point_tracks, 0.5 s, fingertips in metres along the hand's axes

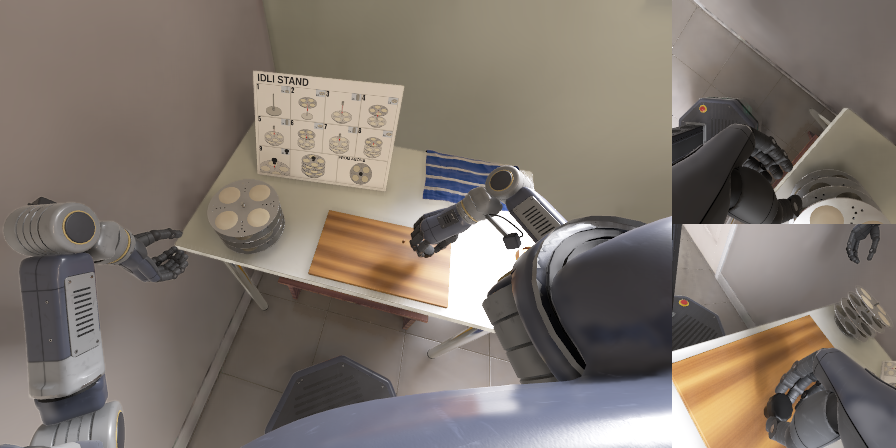R 237 66 724, 0 53 85, -98 17 -11, 24, tips 16 28 124, 21 68 126, 3 66 126, -12 60 121, -28 63 109. L -339 41 599, 35 -27 90, 33 -86 -39, 27, tips 15 -26 125, 21 -68 125, 4 -67 125, -12 -68 122, -28 -70 109. Base. Camera 711, 0 -53 -85
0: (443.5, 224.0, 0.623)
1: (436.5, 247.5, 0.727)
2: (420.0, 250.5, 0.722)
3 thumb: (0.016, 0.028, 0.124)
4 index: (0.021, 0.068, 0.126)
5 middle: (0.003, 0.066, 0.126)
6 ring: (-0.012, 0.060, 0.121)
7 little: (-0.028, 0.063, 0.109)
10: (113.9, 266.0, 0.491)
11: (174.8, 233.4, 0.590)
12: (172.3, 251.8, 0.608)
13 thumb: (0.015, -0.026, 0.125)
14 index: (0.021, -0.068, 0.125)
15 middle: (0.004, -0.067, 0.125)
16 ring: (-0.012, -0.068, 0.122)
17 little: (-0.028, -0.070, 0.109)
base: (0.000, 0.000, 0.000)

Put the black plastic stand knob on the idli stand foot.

0: (407.8, 204.4, 0.591)
1: (402.9, 232.3, 0.694)
2: (391.4, 234.8, 0.690)
3 thumb: (0.016, 0.039, 0.121)
4 index: (0.021, 0.062, 0.124)
5 middle: (0.004, 0.060, 0.124)
7 little: (-0.028, 0.064, 0.109)
10: (113.6, 266.2, 0.491)
11: (174.6, 233.6, 0.590)
12: (172.1, 251.9, 0.608)
14 index: (0.021, -0.067, 0.125)
16 ring: (-0.012, -0.067, 0.121)
17 little: (-0.028, -0.069, 0.109)
